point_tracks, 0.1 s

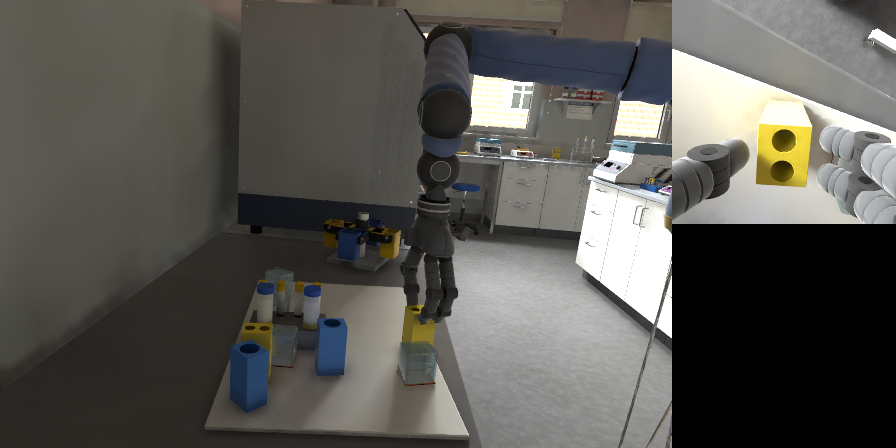R 165 156 911, -7 97 24, 32 25 -92, 50, tips 0 -37 176, 15 35 178, -15 36 178. Base. Camera 463, 7 -97 -24
0: (428.0, 244.2, 0.883)
1: (412.2, 296.8, 0.943)
2: (429.7, 311.4, 0.879)
3: (0.000, -0.037, 0.176)
4: (0.015, 0.035, 0.178)
5: (-0.015, 0.036, 0.178)
base: (0.000, 0.000, 0.000)

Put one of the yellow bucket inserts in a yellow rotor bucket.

0: (427.5, 249.1, 0.886)
1: (414.3, 303.5, 0.935)
2: (426.0, 313.5, 0.892)
3: (0.000, -0.025, 0.176)
4: (0.015, 0.023, 0.178)
5: (-0.015, 0.023, 0.178)
